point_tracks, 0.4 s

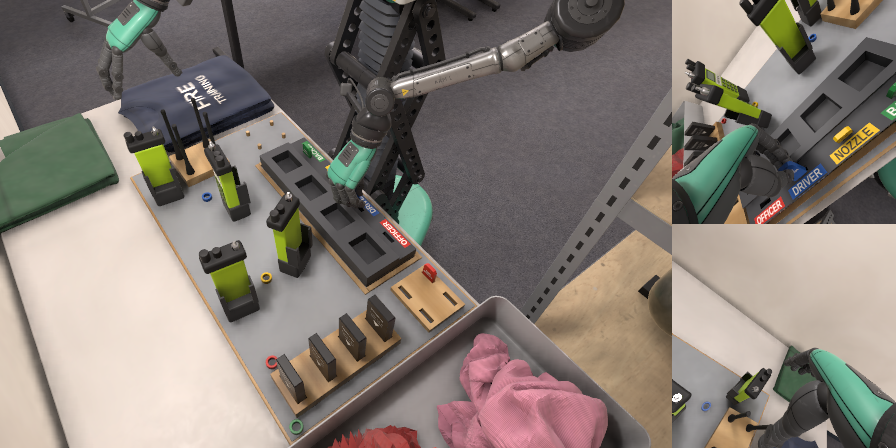R -353 -267 847, 0 62 79, -82 45 -35, 96, tips 15 -12 123, 21 106 124, 4 106 125, -13 107 122, -28 104 102. L 39 -63 937, 28 56 78, 82 -56 10, 2, tips 15 -39 124, 20 -56 126, 4 -56 126, -13 -50 121, -28 -52 109. Base. Camera 786, 0 -62 -79
0: (121.4, 17.3, 0.752)
1: (174.9, 69.6, 0.867)
2: (114.7, 90.8, 0.826)
3: (0.015, -0.012, 0.123)
4: (0.021, 0.106, 0.124)
5: (0.004, 0.106, 0.125)
6: (-0.013, 0.107, 0.122)
7: (-0.028, 0.104, 0.102)
10: (337.5, 153.2, 0.843)
11: (358.0, 189.7, 0.938)
12: (349.4, 195.5, 0.935)
13: (0.015, -0.039, 0.124)
14: (0.020, -0.056, 0.126)
15: (0.004, -0.056, 0.126)
16: (-0.013, -0.050, 0.121)
17: (-0.028, -0.052, 0.109)
base: (0.000, 0.000, 0.000)

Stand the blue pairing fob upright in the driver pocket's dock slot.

0: (121.6, 17.2, 0.752)
1: (175.0, 69.6, 0.867)
2: (114.8, 90.8, 0.826)
10: (340.6, 154.8, 0.847)
11: (358.2, 192.5, 0.942)
12: (350.3, 197.7, 0.939)
13: (0.017, -0.058, 0.117)
14: (0.020, -0.043, 0.120)
15: (0.005, -0.050, 0.122)
17: (-0.028, -0.053, 0.109)
